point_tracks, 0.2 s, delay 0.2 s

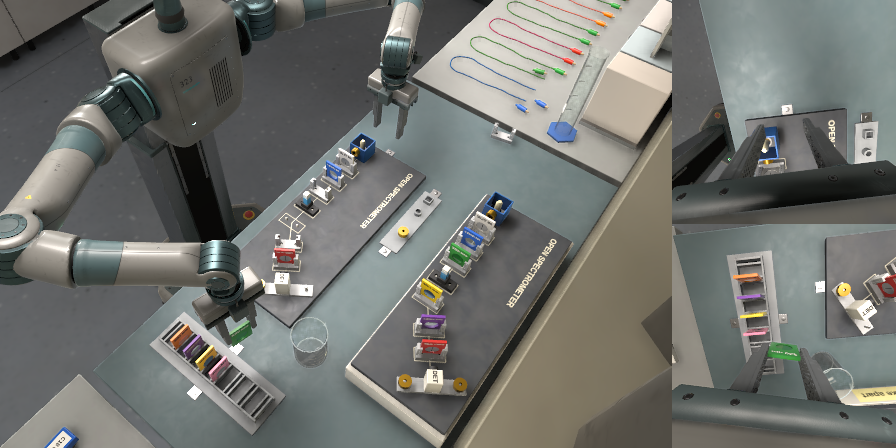R -202 220 1180, -1 58 81, 79 -50 36, 50. L 147 -269 1581, 0 57 82, 80 50 -34, 63. Base. Camera 1243, 0 -57 -82
0: (229.7, 301.7, 1.082)
1: (223.8, 338.0, 1.167)
2: (252.2, 319.1, 1.192)
10: (391.1, 94.4, 1.482)
11: (399.8, 133.4, 1.567)
12: (375.1, 120.3, 1.595)
base: (0.000, 0.000, 0.000)

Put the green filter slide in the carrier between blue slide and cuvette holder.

0: (252.6, 255.4, 1.138)
1: (244.6, 289.0, 1.230)
2: (273.3, 279.1, 1.244)
10: (431.5, 89.0, 1.495)
11: (441.1, 128.6, 1.578)
12: (410.0, 114.4, 1.609)
